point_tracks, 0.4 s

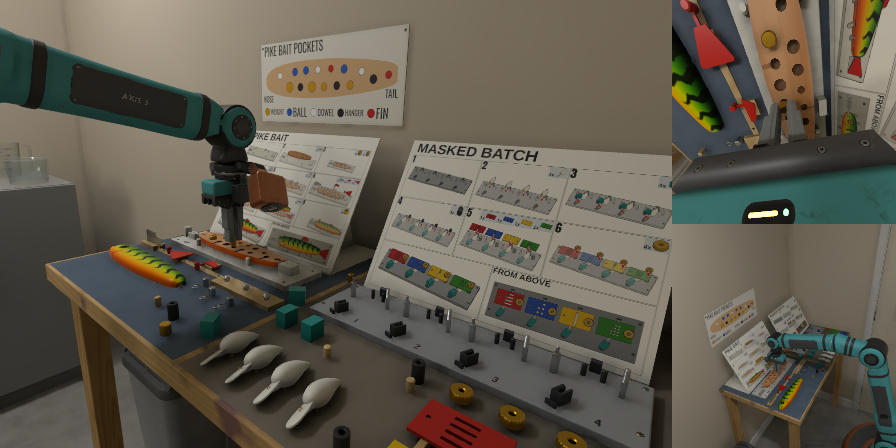R -217 24 835, -3 97 25, 65 -18 74, 10. Base. Camera 300, 3 -97 -26
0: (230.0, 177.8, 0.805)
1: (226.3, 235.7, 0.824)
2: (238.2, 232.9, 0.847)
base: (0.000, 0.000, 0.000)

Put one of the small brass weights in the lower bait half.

0: (230.7, 183.1, 0.808)
1: (229.0, 240.0, 0.831)
2: (236.8, 238.0, 0.846)
